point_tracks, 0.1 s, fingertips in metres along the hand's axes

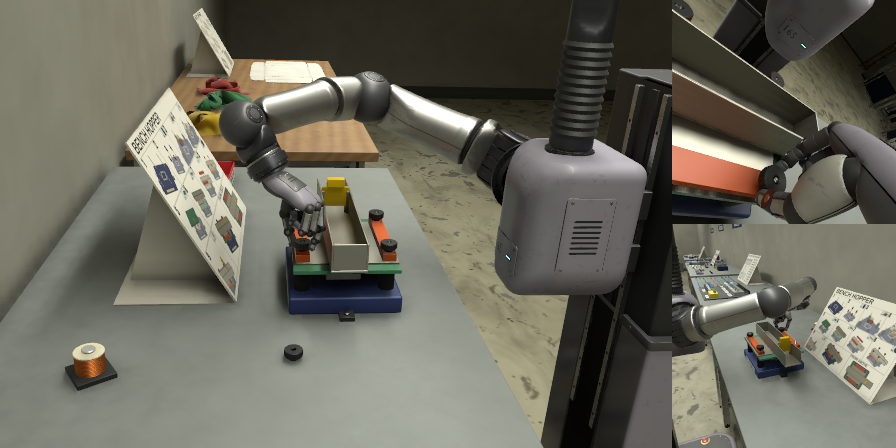R -52 27 1010, -3 93 37, 91 18 -38, 11, tips 12 24 104, 12 55 105, 6 38 52, -8 36 47. Base. Camera 522, 4 -92 -38
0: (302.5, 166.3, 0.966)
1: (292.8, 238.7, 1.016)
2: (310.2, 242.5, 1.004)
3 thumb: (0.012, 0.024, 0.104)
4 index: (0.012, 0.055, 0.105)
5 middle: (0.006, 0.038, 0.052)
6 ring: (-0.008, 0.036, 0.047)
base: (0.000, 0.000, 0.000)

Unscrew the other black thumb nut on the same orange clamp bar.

0: (302.6, 165.9, 0.965)
1: (294.0, 237.5, 1.018)
2: (308.9, 242.4, 1.003)
3 thumb: (0.009, 0.023, 0.104)
4 index: (0.014, 0.056, 0.105)
